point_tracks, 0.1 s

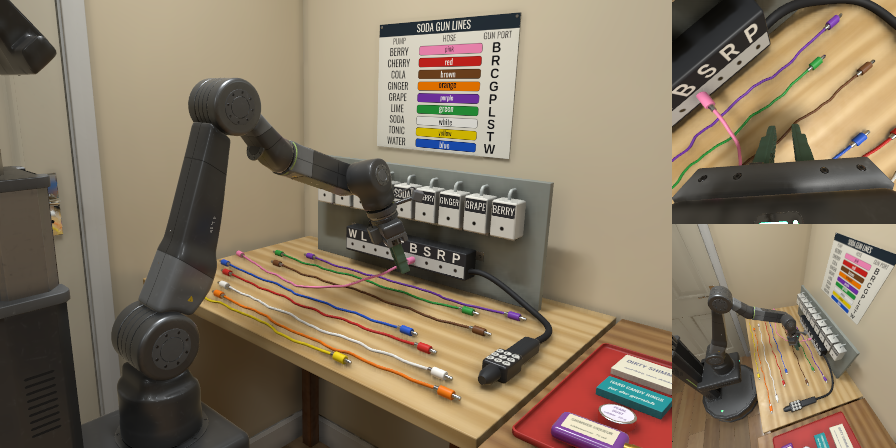R 153 96 1283, 35 89 29, 19 24 -95, 22. Base. Camera 501, 1 -97 -24
0: (384.2, 218.1, 1.248)
1: (398.3, 261.6, 1.303)
2: (403.8, 267.2, 1.264)
base: (0.000, 0.000, 0.000)

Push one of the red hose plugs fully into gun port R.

0: (385.4, 224.6, 1.221)
1: (401.8, 270.0, 1.269)
2: (404.5, 275.9, 1.229)
